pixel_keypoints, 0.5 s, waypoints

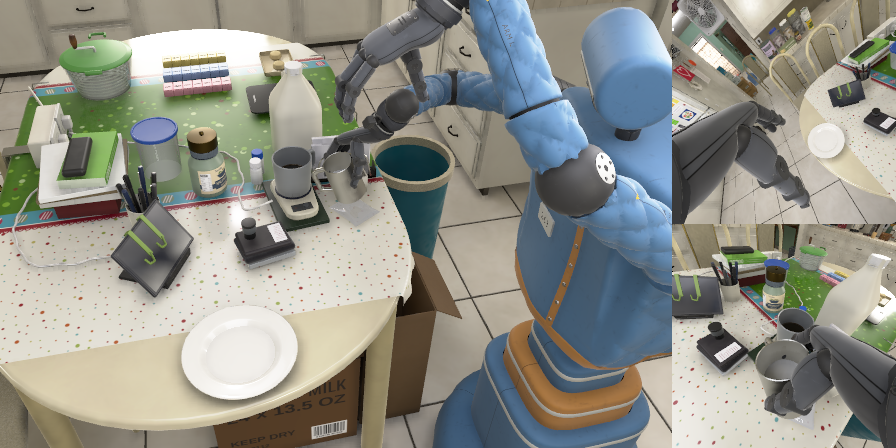R 14 -112 1434, -23 92 31, -68 -38 63, 63, tips 17 7 124, 27 85 125, 6 88 125, -16 85 121. L 68 -180 889, -1 75 66, 98 -14 17, 96, tips 17 13 122, 29 -106 123, 6 -107 125, -18 -107 121. Camera 1025, 0 -75 -66

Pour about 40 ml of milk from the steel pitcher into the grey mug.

R517338496508419509496399508t503535494i498480498m500487499r500494500 L551190500
